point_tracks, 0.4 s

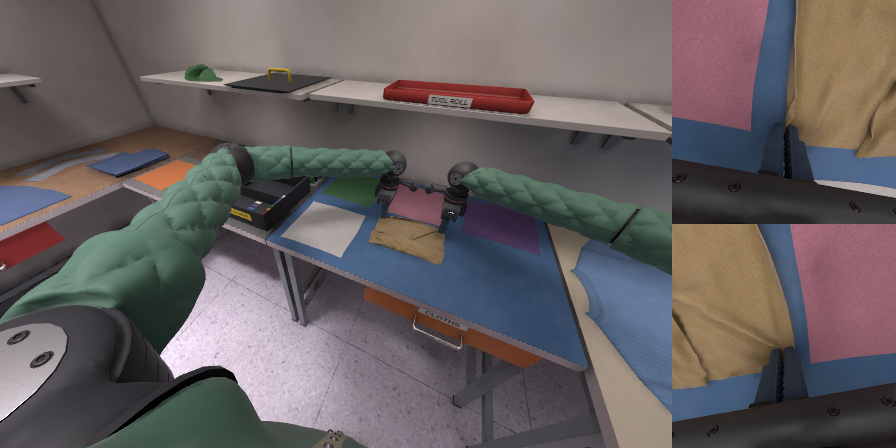R 386 18 814, -3 79 61, 43 -54 72, 4. L 189 -38 882, -2 79 61, -44 54 -72, 4. Base. Camera 1324, 0 -75 -66
0: (452.5, 199.7, 0.741)
1: (440.8, 229.8, 0.806)
2: (441.4, 226.1, 0.823)
10: (388.0, 186.2, 0.809)
11: (382.1, 215.0, 0.873)
12: (383.8, 211.9, 0.890)
base: (0.000, 0.000, 0.000)

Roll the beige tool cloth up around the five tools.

0: (452.2, 201.1, 0.741)
1: (440.6, 230.8, 0.807)
2: (441.1, 227.6, 0.822)
10: (387.6, 187.2, 0.809)
11: (381.6, 216.1, 0.872)
12: (383.5, 212.7, 0.891)
